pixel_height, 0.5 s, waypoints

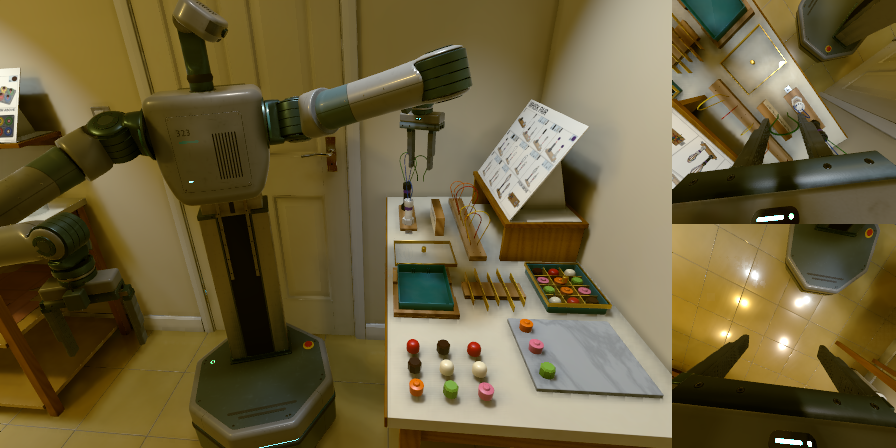R -517 557 602, 0 100 0, 98 0 18, 128. L 252 394 1179, 2 100 2, -81 1 59, 52. Base. Camera 635, -3 45 89, 100 6 0

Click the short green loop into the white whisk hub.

R107342078500500500500 L409161239502511501490 B500500500
